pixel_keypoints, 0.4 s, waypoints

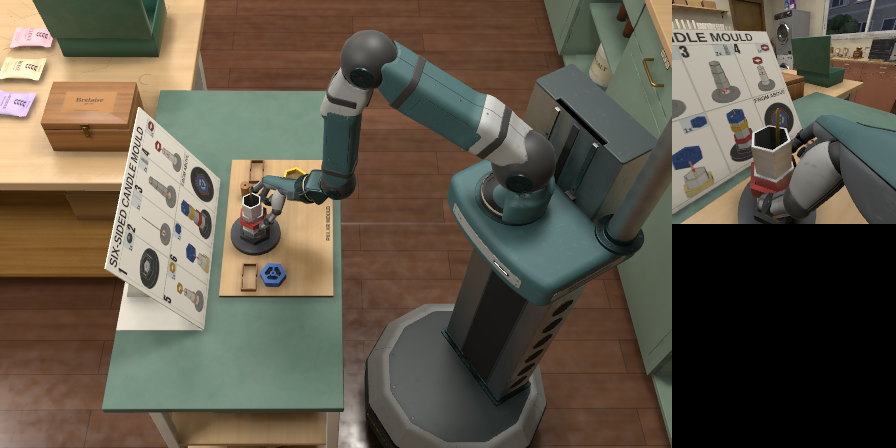R -183 -24 1625, -58 71 40, -52 -70 49, 36, tips 15 12 124, 15 81 125, 6 45 63. Base. Camera 1418, 2 -57 -82

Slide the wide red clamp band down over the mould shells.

R449435511425500513416481508t502510499i500491499m500500500 B500500500
